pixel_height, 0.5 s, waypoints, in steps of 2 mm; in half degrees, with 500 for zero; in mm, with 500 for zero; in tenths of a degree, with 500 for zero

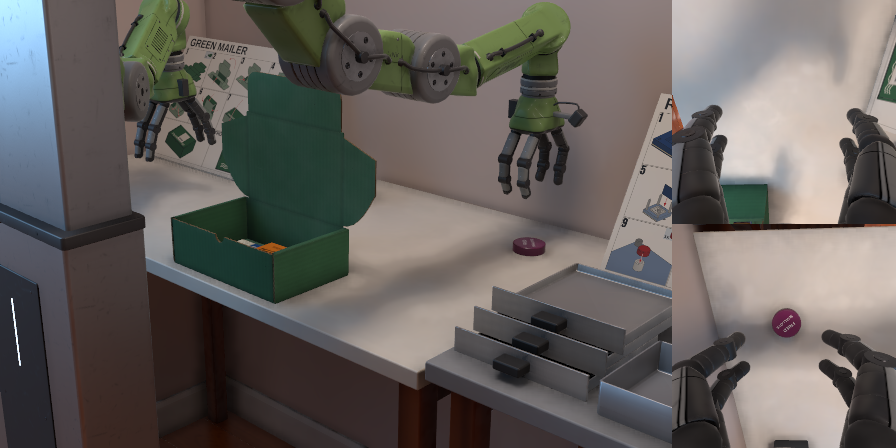R 330 471 1572, 1 100 0, -70 0 -72, 80, tips 19 -48 146, 18 48 146, -18 48 146, -18 -48 146. L -315 470 1835, 2 100 2, 70 -3 71, 126, tips 19 74 147, 18 -73 147, -18 -74 147, -18 74 146. Base. Camera 1373, 0 33 95, 100 1 0

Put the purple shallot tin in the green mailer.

R531221416500501501491t500506500i500492500m500492500r500507500 L175144452500500500500t500500500i500500500m500500500r500500501 B500500500
